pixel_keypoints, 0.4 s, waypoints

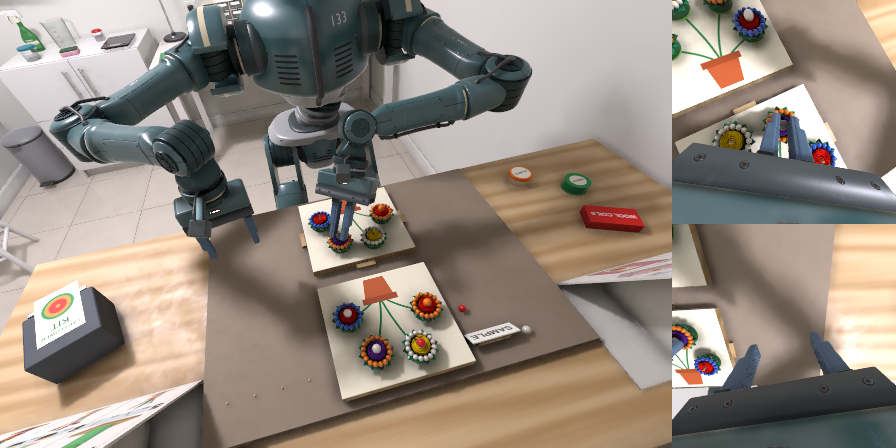R -190 36 590, 9 67 73, -91 35 -21, 70. L 6 17 649, -15 94 30, -91 -25 33, 12. Base. Camera 568, -9 -67 -74

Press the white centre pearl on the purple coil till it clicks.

R373457500 L512426500493508504511516499 B500500500
